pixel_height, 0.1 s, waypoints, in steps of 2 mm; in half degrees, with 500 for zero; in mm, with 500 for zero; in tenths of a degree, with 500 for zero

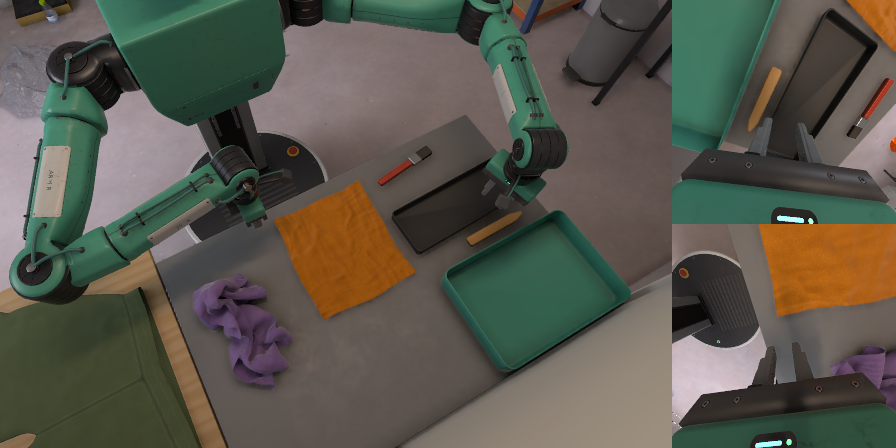R -208 941 457, 0 100 0, 44 0 -90, 24. L 336 886 477, -7 99 8, -72 -11 69, 35. Base. Camera 1767, -2 91 42, 100 2 0

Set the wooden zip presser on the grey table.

R254217413500499500500 L505207433500526502500 B500499500
